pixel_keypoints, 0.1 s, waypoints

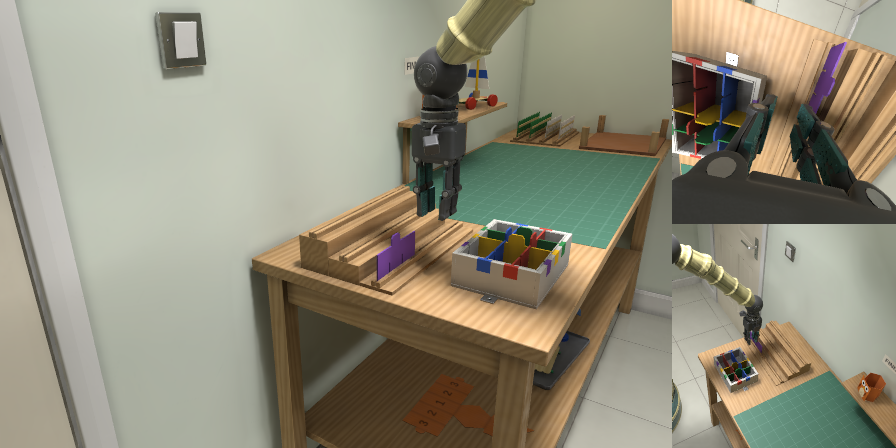R 183 -34 932, 4 94 34, -80 -17 58, 30. Camera 441, -3 -93 -35

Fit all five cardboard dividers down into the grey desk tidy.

R572383517583482518559476517
